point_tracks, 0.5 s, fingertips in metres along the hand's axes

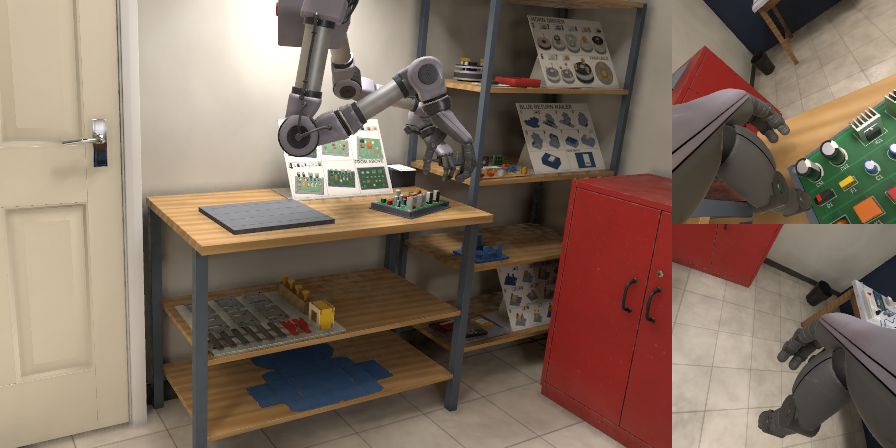R 244 -119 1506, -26 94 21, 96 25 8, 60, tips 15 9 125, 24 84 126, 5 84 125, -14 85 122, -36 84 110. L 349 -170 2318, -7 95 30, -73 -26 64, 69, tips 15 -5 125, 24 -89 125, 5 -89 126, -11 -40 66, -27 -38 59. Base. Camera 564, 6 -96 -27
0: (458.8, 118.8, 1.481)
1: (425.9, 165.8, 1.503)
2: (459.5, 174.9, 1.509)
3 thumb: (0.015, 0.009, 0.125)
4 index: (0.024, 0.084, 0.126)
5 middle: (0.005, 0.084, 0.125)
6 ring: (-0.014, 0.085, 0.122)
7 little: (-0.036, 0.084, 0.110)
10: (439.1, 140.3, 2.282)
11: (424.6, 171.6, 2.346)
12: (445.6, 177.0, 2.289)
13 thumb: (0.015, -0.005, 0.125)
14 index: (0.024, -0.089, 0.125)
15 middle: (0.005, -0.089, 0.126)
16 ring: (-0.011, -0.040, 0.066)
17 little: (-0.027, -0.038, 0.059)
base: (0.000, 0.000, 0.000)

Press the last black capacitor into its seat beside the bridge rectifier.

0: (458.8, 118.8, 1.482)
1: (426.0, 165.8, 1.504)
2: (459.7, 174.9, 1.510)
6 ring: (-0.015, 0.086, 0.122)
10: (433.5, 118.3, 2.272)
11: (420.2, 145.1, 2.366)
12: (431.7, 155.8, 2.294)
16 ring: (-0.011, -0.040, 0.065)
17 little: (-0.027, -0.038, 0.058)
